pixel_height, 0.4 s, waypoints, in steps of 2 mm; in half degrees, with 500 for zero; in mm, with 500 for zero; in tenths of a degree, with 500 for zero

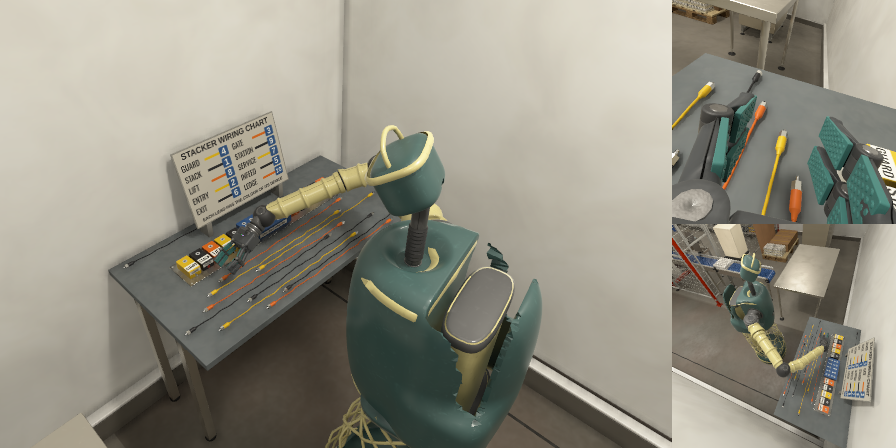R -387 1255 1305, -55 41 -72, -78 5 63, 60. Base. Camera 2212, 1 63 78, 100 -1 0

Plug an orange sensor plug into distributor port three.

R224266460501506507500 B500500500
